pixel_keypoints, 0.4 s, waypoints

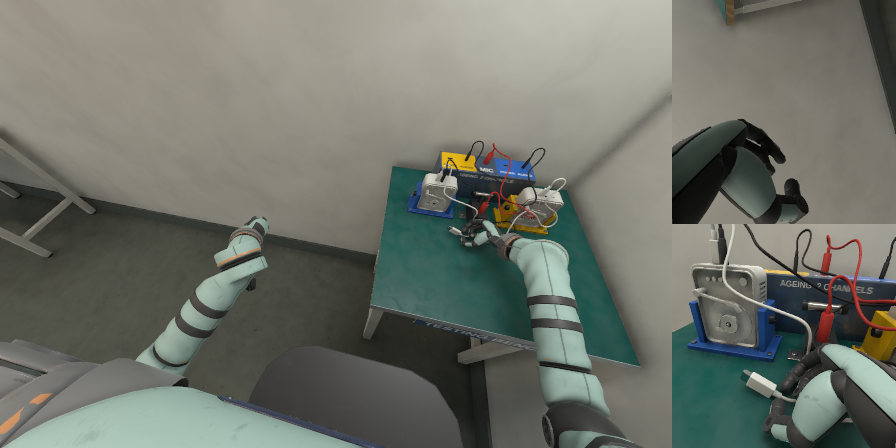R 349 32 676, -58 23 78, 40 -75 52, 5, tips 14 26 90, 15 52 91, 5 36 62. L -234 10 615, -72 -7 69, -59 58 -56, 12, tips 14 -22 90, 14 -57 92, 5 -36 62. Base. Head 14 49. Camera 1380, -2 -58 -81

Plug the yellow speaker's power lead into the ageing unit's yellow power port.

R669499507621518509622511502t501500501i500500501m500500501 L433511500402511496414498503t500500500i500500500m500500500 B500500500
